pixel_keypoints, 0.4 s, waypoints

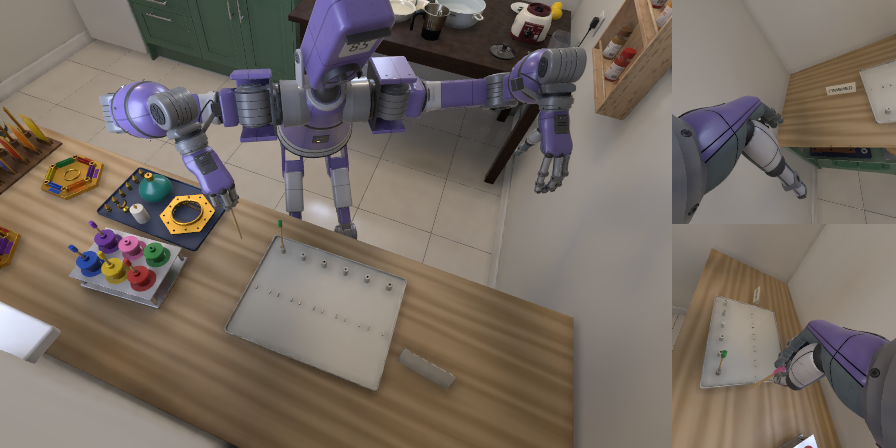R -249 -52 812, -5 56 83, 61 67 -42, 4, tips 15 35 125, 24 56 126, 7 52 126, -10 40 63. L 454 -128 831, -5 56 82, -15 -82 55, 96, tips 15 12 123, 21 -106 124, 4 -106 125, -13 -107 122. Base. Camera 944, 5 -56 -83

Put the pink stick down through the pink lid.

R339409493357459493356468494t500504499i499498499m500499499r500500500 L720357500 B500500500
